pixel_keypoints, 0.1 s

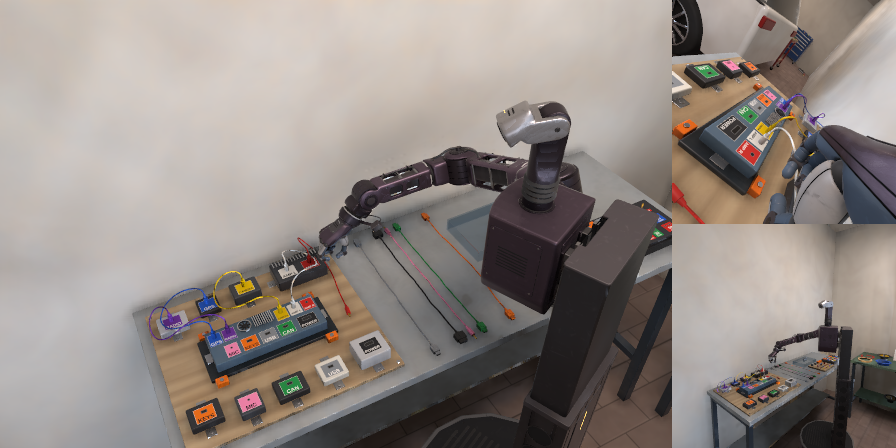R -9 95 1670, -3 81 59, -91 23 -35, 9, tips 14 24 91, 15 54 92, 6 37 62, -9 34 56, -18 33 50. Base. Camera 1311, -6 -75 -65

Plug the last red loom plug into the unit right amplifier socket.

R497498506506554497493559497t500500500i500500500m499500500l500500500
